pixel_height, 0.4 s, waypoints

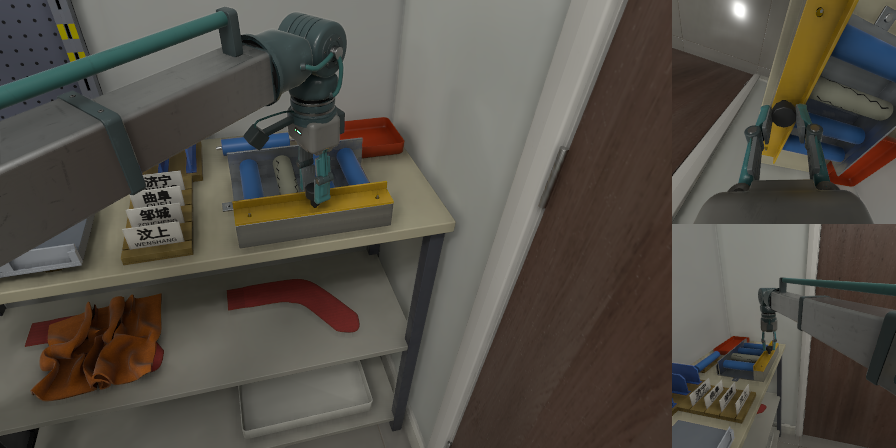R -30 430 600, 0 100 1, -58 0 82, 30. Base. Camera 522, 1 65 76, 100 -1 0

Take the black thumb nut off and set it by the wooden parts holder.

R299170121500501500489 B500500500
